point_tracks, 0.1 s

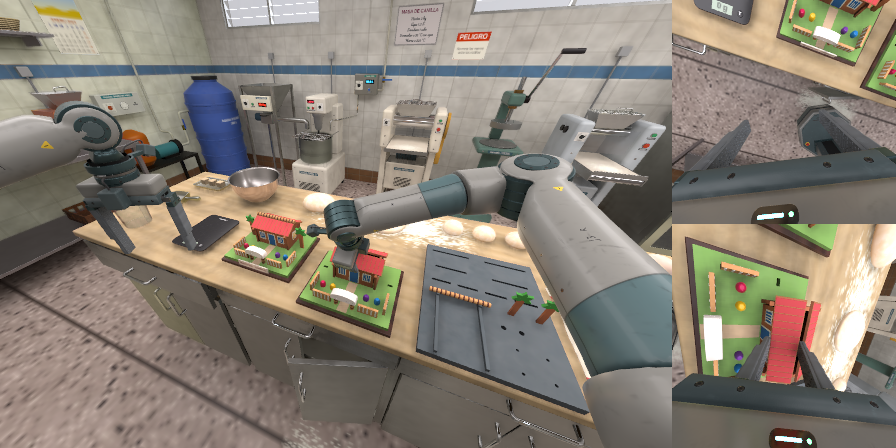R 63 109 679, 19 44 88, 33 -87 37, 51. L -409 50 520, 0 82 57, 100 -5 7, 128. Base. Camera 593, 0 -82 -58
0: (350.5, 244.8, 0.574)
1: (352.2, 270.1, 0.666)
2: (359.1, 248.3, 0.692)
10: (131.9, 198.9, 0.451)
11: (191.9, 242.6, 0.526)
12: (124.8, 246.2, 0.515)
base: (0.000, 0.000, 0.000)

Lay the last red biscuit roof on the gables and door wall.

0: (350.7, 244.8, 0.575)
1: (352.0, 271.6, 0.665)
2: (359.7, 246.8, 0.695)
10: (132.2, 198.9, 0.452)
11: (192.1, 242.5, 0.526)
12: (125.1, 246.1, 0.515)
